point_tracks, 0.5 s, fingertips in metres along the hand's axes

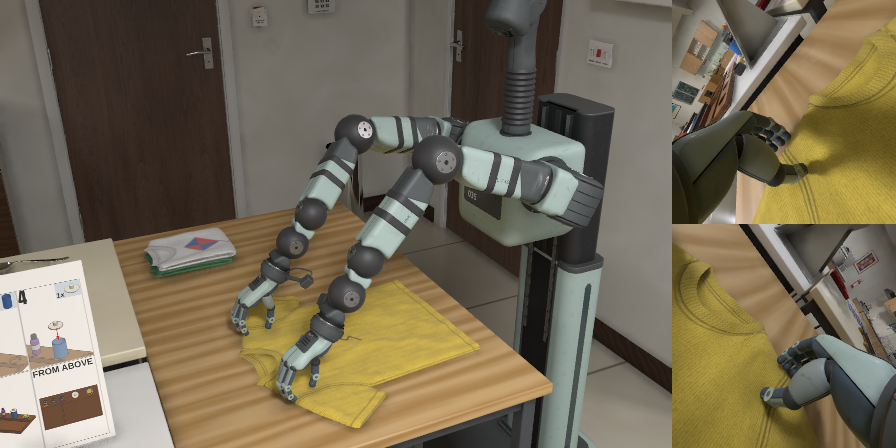R -172 223 1509, 2 92 40, -91 18 -36, 38, tips 13 14 105, 18 65 105, 3 65 105, -10 65 102. L -68 306 1313, 2 92 40, 86 -21 46, 38, tips 13 -14 104, 18 -65 105, 3 -65 105, -10 -65 102. Base. Camera 832, -3 -91 -41
0: (251.7, 277.0, 1.461)
1: (268.4, 322.9, 1.519)
2: (242.8, 329.2, 1.498)
3 thumb: (0.013, 0.014, 0.105)
4 index: (0.018, 0.065, 0.105)
5 middle: (0.003, 0.065, 0.105)
6 ring: (-0.010, 0.065, 0.102)
10: (296.8, 330.9, 1.265)
11: (312.7, 380.4, 1.327)
12: (285.3, 390.4, 1.300)
13 thumb: (0.013, -0.014, 0.104)
14 index: (0.018, -0.065, 0.105)
15 middle: (0.003, -0.065, 0.105)
16 ring: (-0.010, -0.065, 0.102)
base: (0.000, 0.000, 0.000)

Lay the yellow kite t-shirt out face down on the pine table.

0: (252.0, 279.9, 1.464)
1: (268.5, 325.6, 1.523)
2: (243.0, 331.9, 1.502)
4 index: (0.018, 0.065, 0.106)
10: (296.9, 334.7, 1.268)
11: (312.7, 384.0, 1.329)
12: (285.4, 393.9, 1.302)
